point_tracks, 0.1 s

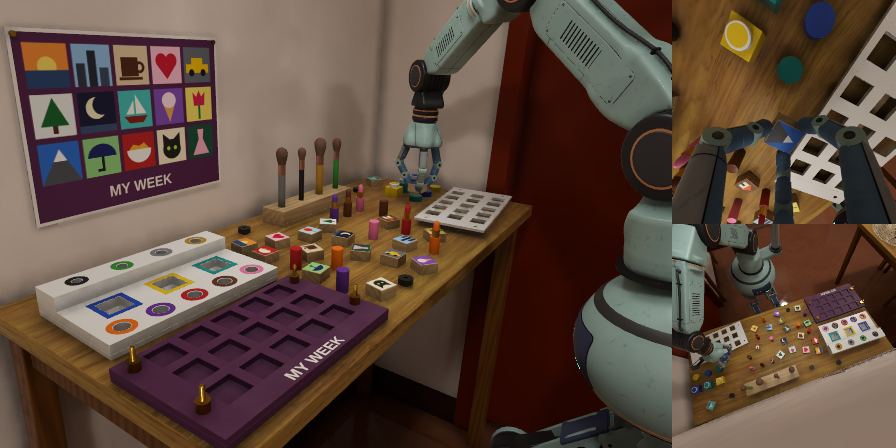R 201 -102 1244, -5 94 34, 84 22 -49, 36, tips 0 -24 146, 24 13 147, -24 13 147. Base. Camera 370, 4 -94 -33
0: (422.2, 132.7, 1.203)
1: (406.5, 179.4, 1.257)
2: (427.6, 183.6, 1.230)
3: (0.000, -0.024, 0.146)
4: (0.024, 0.013, 0.147)
5: (-0.024, 0.013, 0.147)
base: (0.000, 0.000, 0.000)

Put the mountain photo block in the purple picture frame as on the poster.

0: (418.7, 121.9, 1.153)
1: (404.9, 171.9, 1.201)
2: (422.0, 174.4, 1.186)
3: (0.000, -0.020, 0.145)
4: (0.017, 0.010, 0.144)
5: (-0.017, 0.010, 0.144)
